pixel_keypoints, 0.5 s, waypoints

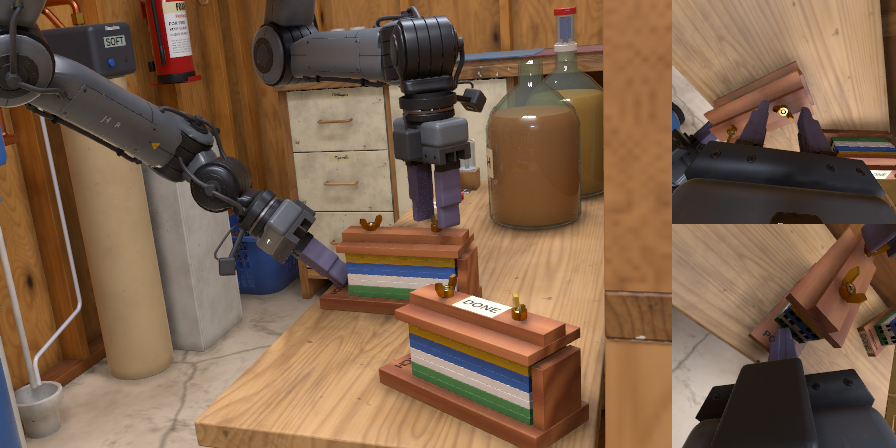R 7 70 1059, 80 60 1, 27 -33 -91, 0. L 127 -13 973, 10 96 27, 50 19 -85, 42. Base. Camera 1111, -10 -96 -27

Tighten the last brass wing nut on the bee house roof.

R435499501501580503506573499 L591343500621478531574487470 B500500500
